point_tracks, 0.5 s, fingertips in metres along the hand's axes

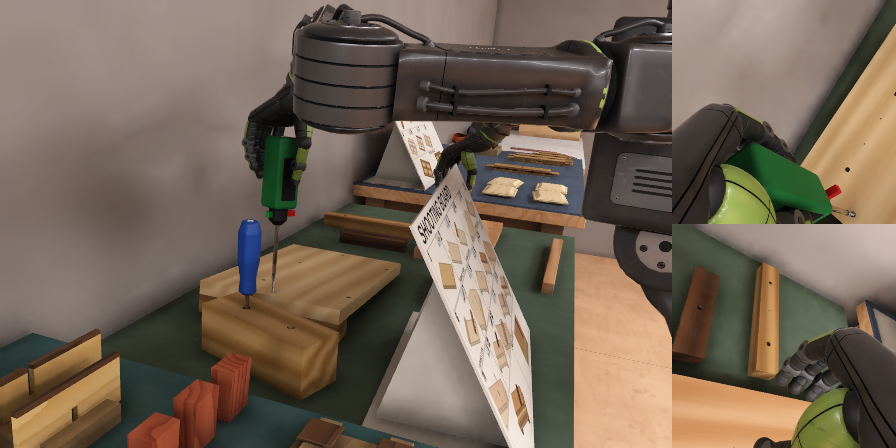R 270 -79 1372, -6 96 27, -75 -22 63, 47, tips 15 15 125, 21 78 125, 4 78 125, -12 79 122, -27 80 109. L -80 -77 914, -8 98 18, 68 18 -71, 35, tips 15 -19 124, 21 -69 126, 4 -69 126, -13 -68 122, -28 -65 110. Base. Camera 408, 7 -96 -26
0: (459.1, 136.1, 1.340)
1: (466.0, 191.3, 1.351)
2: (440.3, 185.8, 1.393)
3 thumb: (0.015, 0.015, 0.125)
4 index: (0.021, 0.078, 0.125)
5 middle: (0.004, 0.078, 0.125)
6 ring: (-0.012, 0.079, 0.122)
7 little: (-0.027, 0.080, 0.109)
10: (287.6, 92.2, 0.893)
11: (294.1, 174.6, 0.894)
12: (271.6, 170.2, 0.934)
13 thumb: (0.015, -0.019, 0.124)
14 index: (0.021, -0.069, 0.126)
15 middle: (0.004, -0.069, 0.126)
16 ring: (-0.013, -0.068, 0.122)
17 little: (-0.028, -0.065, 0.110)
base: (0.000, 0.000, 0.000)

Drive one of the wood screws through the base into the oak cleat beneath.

0: (459.1, 136.2, 1.340)
1: (466.0, 191.4, 1.351)
2: (440.2, 185.8, 1.393)
10: (287.2, 99.4, 0.895)
11: (290.4, 181.1, 0.901)
12: (274.1, 177.7, 0.930)
13 thumb: (0.019, -0.069, 0.102)
14 index: (0.020, -0.040, 0.115)
15 middle: (0.004, -0.053, 0.120)
16 ring: (-0.011, -0.060, 0.120)
